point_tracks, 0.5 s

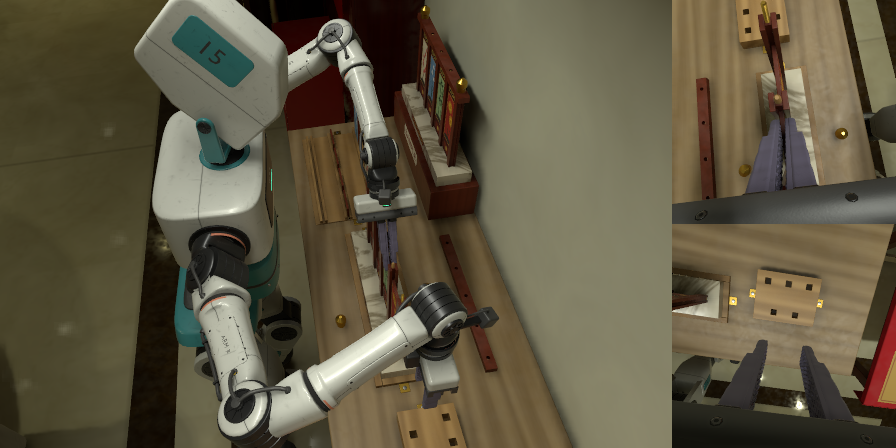R 157 286 974, 5 65 76, 15 75 -65, 40. L 122 89 1263, 11 91 40, -99 15 -5, 5. Base. Camera 2029, -6 -65 -76
0: (430.4, 355.4, 0.883)
1: (421.0, 371.9, 0.994)
2: (429.6, 404.1, 0.955)
10: (385.0, 213.6, 1.215)
11: (383.6, 263.2, 1.262)
12: (394.5, 261.6, 1.263)
base: (0.000, 0.000, 0.000)

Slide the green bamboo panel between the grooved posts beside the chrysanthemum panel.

0: (430.5, 355.3, 0.883)
1: (421.0, 371.7, 0.994)
2: (429.6, 403.9, 0.955)
10: (384.8, 218.9, 1.228)
11: (384.6, 267.6, 1.276)
12: (393.2, 266.3, 1.277)
